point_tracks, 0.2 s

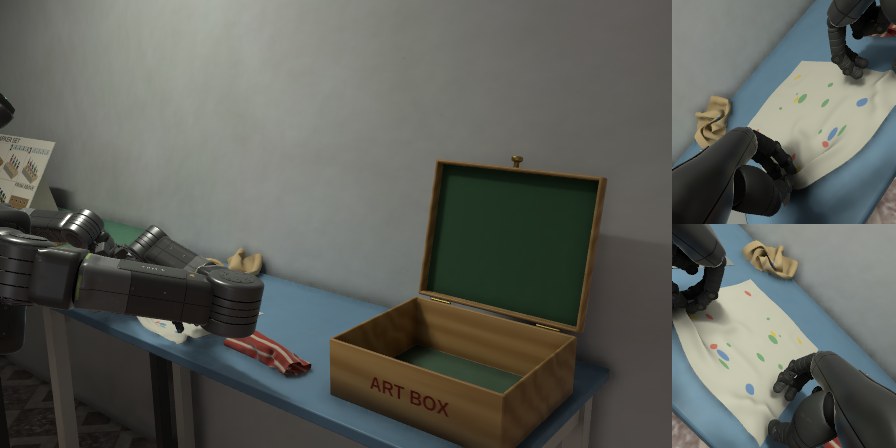R -323 213 1528, 0 97 24, 49 -21 85, 29, tips 13 25 125, 26 69 125, 6 68 125, -10 40 66, -22 39 59. L -464 191 1658, 0 97 24, -87 12 -48, 0, tips 17 -49 120, 25 -58 124, 5 -53 122, -10 -43 56, -22 -41 51. Base. Camera 615, -1 -97 -25
0: (182.6, 268.4, 1.499)
1: (178.0, 325.2, 1.508)
2: (193.0, 317.7, 1.549)
3: (0.013, 0.025, 0.125)
4: (0.026, 0.069, 0.125)
5: (0.006, 0.068, 0.125)
6: (-0.010, 0.040, 0.066)
7: (-0.022, 0.039, 0.059)
10: (133.5, 255.3, 1.629)
11: (132.7, 305.1, 1.653)
12: (141.3, 303.6, 1.663)
13: (0.017, -0.049, 0.120)
14: (0.025, -0.058, 0.124)
15: (0.005, -0.053, 0.122)
16: (-0.010, -0.043, 0.056)
17: (-0.022, -0.041, 0.051)
base: (0.000, 0.000, 0.000)

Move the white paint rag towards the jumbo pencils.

0: (182.1, 270.1, 1.498)
1: (175.1, 328.0, 1.501)
2: (195.2, 318.7, 1.552)
3: (0.014, 0.018, 0.125)
4: (0.025, 0.076, 0.125)
5: (0.006, 0.075, 0.125)
10: (133.5, 255.4, 1.629)
11: (132.8, 305.2, 1.654)
12: (141.3, 303.7, 1.663)
13: (0.021, -0.075, 0.104)
14: (0.020, -0.041, 0.117)
15: (0.005, -0.042, 0.116)
16: (-0.010, -0.042, 0.056)
17: (-0.021, -0.041, 0.051)
